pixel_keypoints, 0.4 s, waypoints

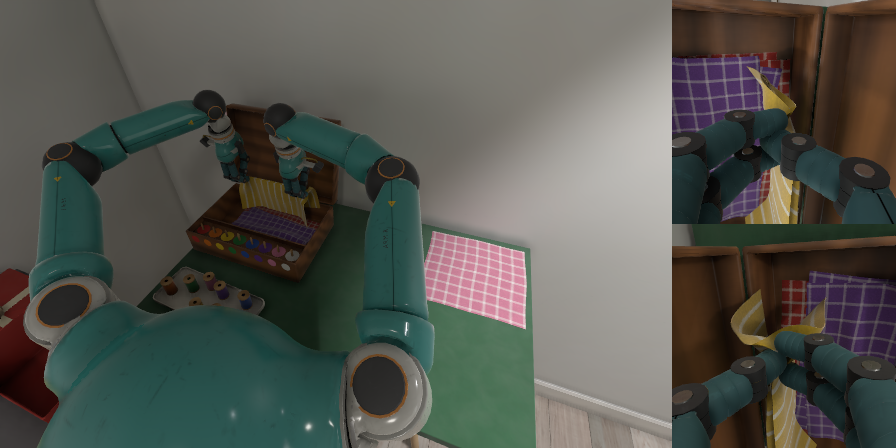R -94 -90 914, 11 56 82, -36 79 -50, 0, tips 0 -7 144, 12 2 146, -12 4 146. L -266 -139 969, 11 57 82, 36 -79 50, 0, tips 0 -6 141, 12 -6 143, -12 -3 145. Base. Camera 1479, -3 -73 -68

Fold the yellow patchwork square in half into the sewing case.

R457402512469440515466448517t500524485i500480489m500480488 L394381512413418515410427517t500485489i500511495m500517490 B500500500
